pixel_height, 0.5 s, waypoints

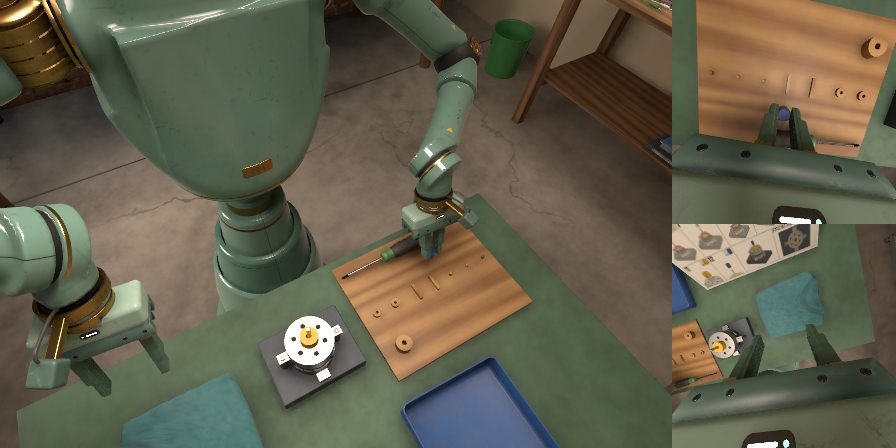R -248 525 144, 12 95 -27, -92 0 -39, 59. L 199 736 451, 12 96 -25, -91 1 -42, 16. Base. Camera 820, 0 82 57, 100 0 0

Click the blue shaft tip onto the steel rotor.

R132372295 L400257148500516500484
